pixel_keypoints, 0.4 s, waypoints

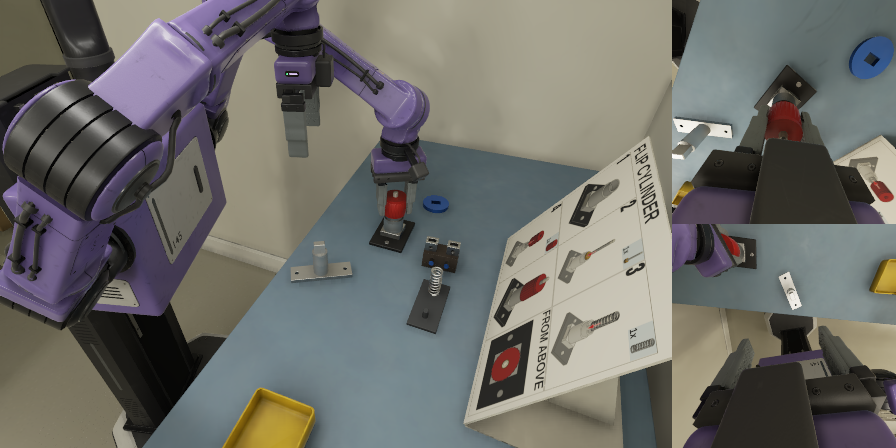R -48 -142 649, 3 78 62, -13 62 -77, 94. L 118 -35 838, 3 78 62, 100 -7 5, 44. Base. Camera 574, -3 -78 -62

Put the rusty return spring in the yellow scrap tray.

R462244500 L562340450573428452545429457 B500500500
